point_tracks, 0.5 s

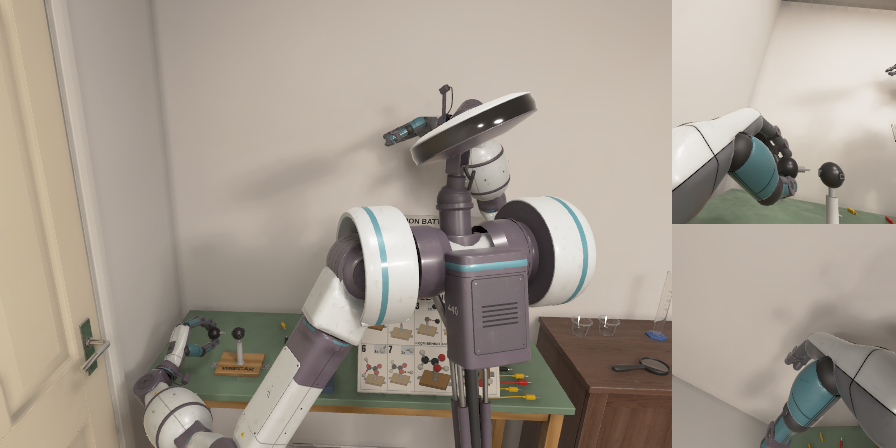R 168 -266 1460, -93 34 13, 7 -20 98, 119, tips 21 -14 152, 30 130 154, 6 130 155. L -392 344 1471, 57 1 82, 34 91 -25, 29, tips 23 -30 153, 34 -81 154, 9 -78 154. Base. Camera 926, 1 -95 -32
0: (425.9, 123.2, 1.444)
1: (390.1, 137.9, 1.392)
2: (388.1, 137.1, 1.528)
3: (0.021, -0.014, 0.152)
4: (0.030, 0.130, 0.154)
5: (0.006, 0.130, 0.155)
10: (177.7, 340.0, 1.373)
11: (212.2, 340.0, 1.465)
12: (208.0, 325.0, 1.477)
13: (0.023, -0.030, 0.153)
14: (0.034, -0.081, 0.154)
15: (0.009, -0.078, 0.154)
base: (0.000, 0.000, 0.000)

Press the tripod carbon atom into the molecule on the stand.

0: (425.9, 123.2, 1.443)
1: (390.1, 137.9, 1.392)
2: (388.1, 137.1, 1.527)
10: (181.7, 337.7, 1.369)
11: (214.0, 337.2, 1.466)
12: (211.6, 326.7, 1.474)
13: (0.024, -0.057, 0.146)
14: (0.032, -0.069, 0.151)
15: (0.008, -0.067, 0.150)
